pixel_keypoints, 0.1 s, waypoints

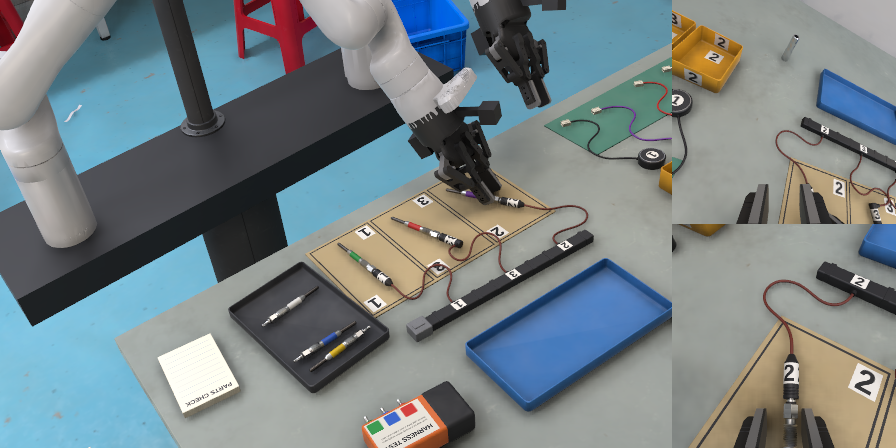R 220 -60 1216, 61 74 29, -44 62 -64, 24. L 288 -195 1190, 35 93 -9, -69 19 -70, 22. Camera 794, -14 -75 -64

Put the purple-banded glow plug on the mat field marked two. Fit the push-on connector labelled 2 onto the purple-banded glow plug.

R598341497 L665188500688301500702298500
